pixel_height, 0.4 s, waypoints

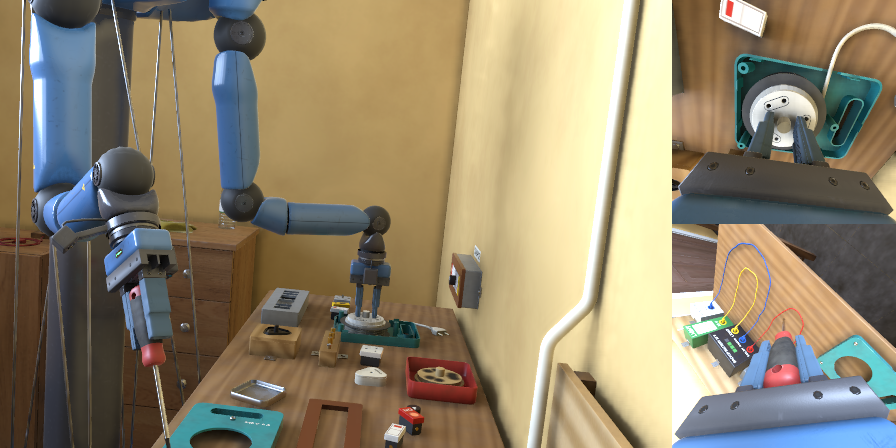R -204 268 818, 33 82 -47, -59 57 58, 33. L 112 432 1633, 0 100 0, 100 0 -2, 29. Base. Camera 489, 1 14 99, 100 -9 0

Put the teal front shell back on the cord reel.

R151333222500500500467 L360299097500489500500 B500501500
